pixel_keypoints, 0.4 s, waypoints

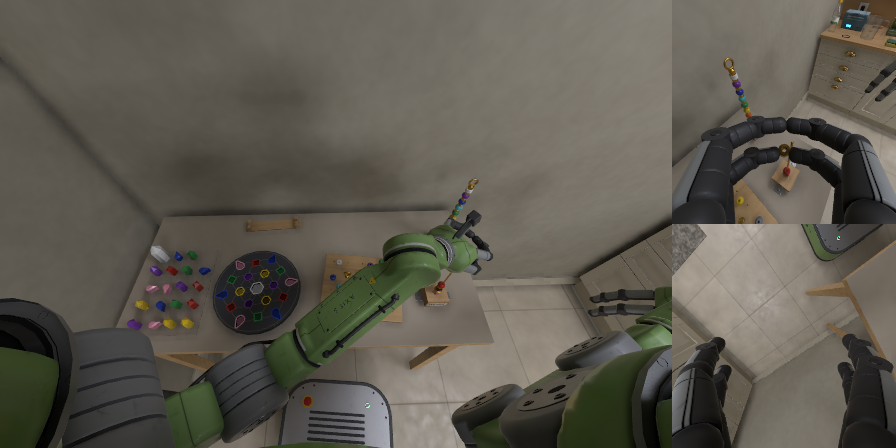R 647 217 572, 0 58 81, -83 -46 33, 126, tips 18 -74 147, 18 74 147, -18 74 147, -18 -74 147. L 292 39 585, 71 -8 70, 56 68 -48, 0, tips 18 8 130, 18 -5 130, -18 -12 131, -18 13 131. Base. Camera 812, 0 -58 -81

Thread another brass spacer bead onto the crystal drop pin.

R854621500 L615538501t500499499i500502499m500504498r500497498 B500500500
